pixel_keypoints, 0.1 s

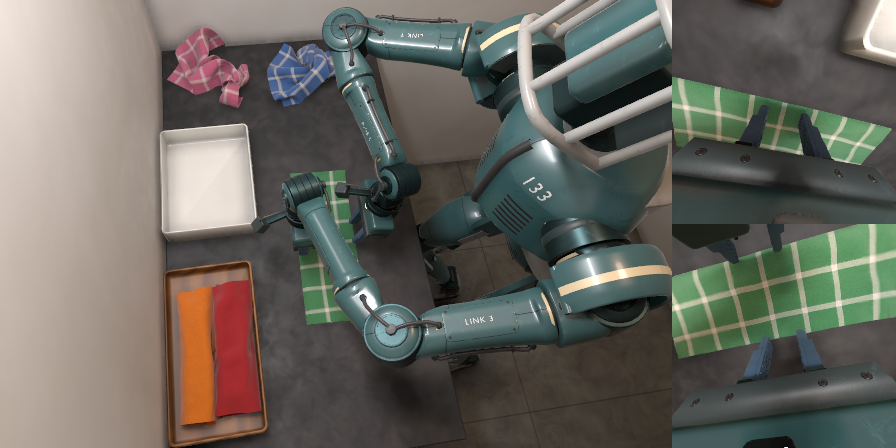R 45 11 1127, -35 43 83, -14 -90 40, 35. L -72 33 1109, -6 43 90, -14 -90 42, 43. Camera 1063, 6 -42 -91

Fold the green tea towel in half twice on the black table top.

R543470500521524500517490500 L465483503463501502466541502
